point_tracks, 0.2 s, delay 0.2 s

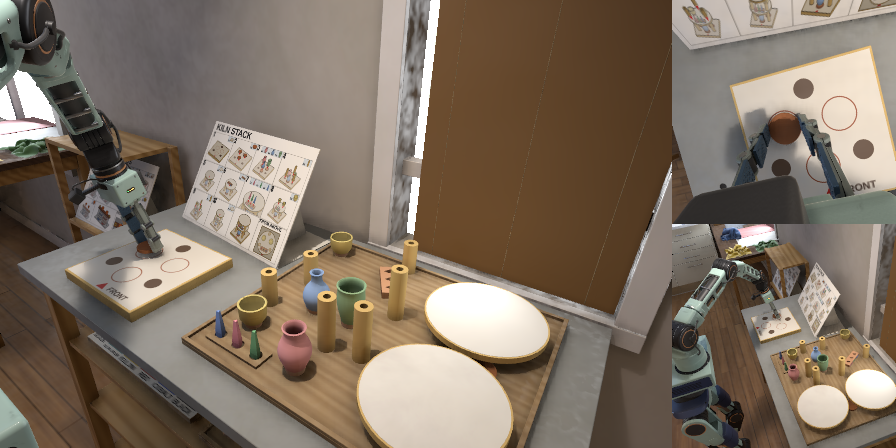R -449 36 1004, 14 79 60, 81 26 -52, 51. Base. Camera 539, 2 -90 -44
0: (124.0, 196.4, 0.932)
1: (137.6, 234.1, 1.023)
2: (155.0, 242.3, 0.986)
base: (0.000, 0.000, 0.000)

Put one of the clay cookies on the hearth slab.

0: (124.2, 201.1, 0.937)
1: (138.8, 238.7, 1.025)
2: (153.9, 246.0, 0.993)
